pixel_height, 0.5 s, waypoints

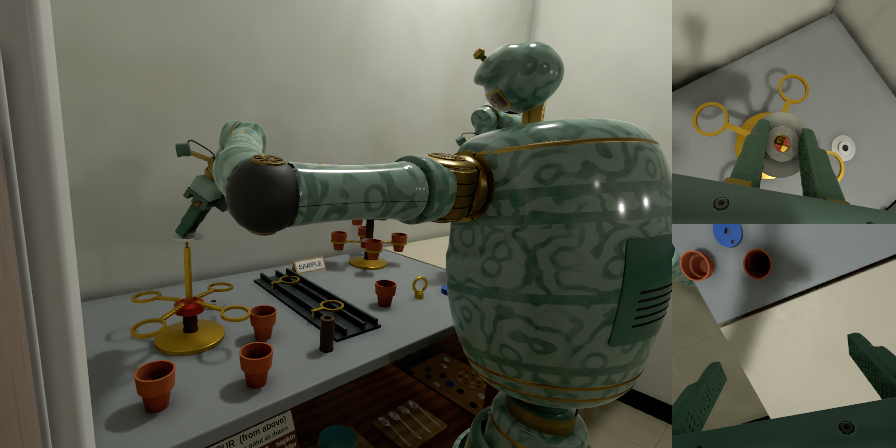R 466 91 1202, 0 100 1, -50 -1 87, 110. L -291 165 726, -57 82 7, 11 -1 99, 27. Base. Camera 408, 1 20 98, 100 -4 0

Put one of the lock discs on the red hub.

R478183317 L186265161500500500490 B500500500
